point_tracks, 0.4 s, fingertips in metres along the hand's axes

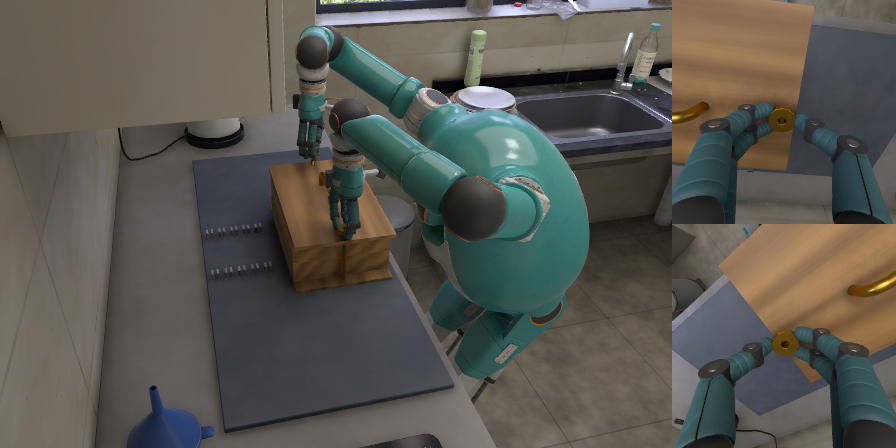R -55 -174 1411, -2 83 56, -29 53 -79, 21, tips 0 -20 145, 12 19 146, -12 17 146. L 18 7 1178, -3 82 57, 30 55 -78, 21, tips 0 19 145, 12 -19 146, -12 -19 147. Base. Camera 828, 2 -82 -57
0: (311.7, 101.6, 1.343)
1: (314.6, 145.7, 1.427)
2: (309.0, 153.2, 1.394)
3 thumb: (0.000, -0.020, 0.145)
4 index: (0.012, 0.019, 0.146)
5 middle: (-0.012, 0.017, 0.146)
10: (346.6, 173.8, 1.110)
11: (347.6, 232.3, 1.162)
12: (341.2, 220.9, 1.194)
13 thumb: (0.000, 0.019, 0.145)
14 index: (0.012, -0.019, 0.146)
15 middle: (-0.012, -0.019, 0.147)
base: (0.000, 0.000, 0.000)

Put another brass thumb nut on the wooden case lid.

0: (311.8, 108.7, 1.353)
1: (313.8, 153.5, 1.430)
2: (310.3, 158.2, 1.410)
3 thumb: (0.000, -0.006, 0.140)
4 index: (0.012, 0.009, 0.143)
5 middle: (-0.012, 0.006, 0.142)
10: (346.5, 174.1, 1.111)
11: (346.4, 230.6, 1.169)
12: (342.3, 223.2, 1.189)
13 thumb: (0.000, 0.004, 0.139)
14 index: (0.012, -0.006, 0.142)
15 middle: (-0.012, -0.010, 0.144)
